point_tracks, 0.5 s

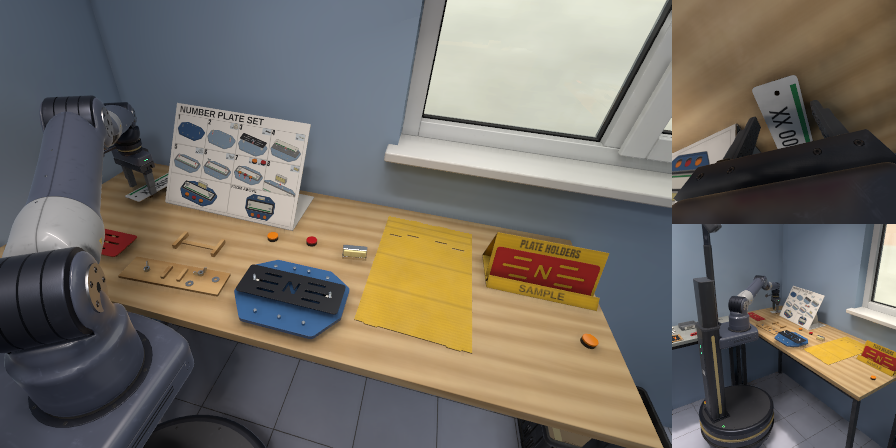R -602 -117 1083, -6 79 61, -90 -31 31, 75. Base. Camera 1426, 5 -80 -60
0: (129.7, 149.9, 1.010)
1: (152.6, 189.6, 1.068)
2: (130.4, 181.3, 1.098)
base: (0.000, 0.000, 0.000)

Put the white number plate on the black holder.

0: (130.4, 153.1, 1.015)
1: (153.1, 192.4, 1.073)
2: (131.0, 184.0, 1.103)
